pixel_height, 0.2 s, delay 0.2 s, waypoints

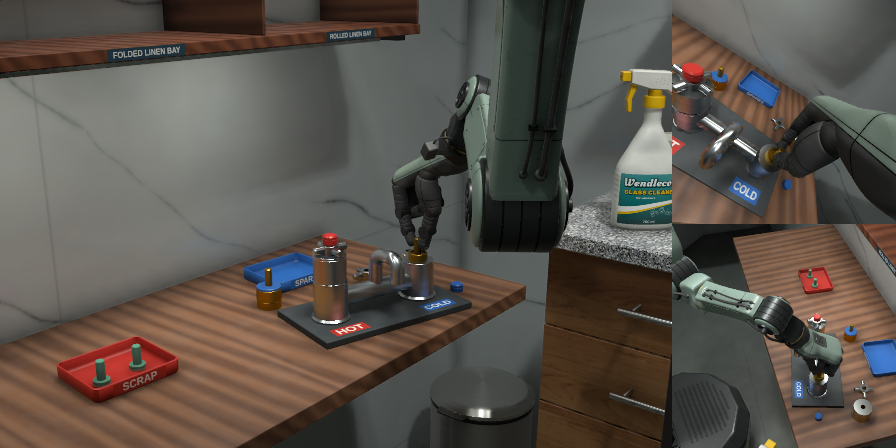R 129 405 1271, 0 100 0, -58 0 82, 0, tips 19 43 148, 22 68 150, 8 54 76, -13 51 67. Camera 517, 0 29 96, 100 1 0

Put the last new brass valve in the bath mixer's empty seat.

R417239107500500501500t503512496i502489496m500499500r500500500
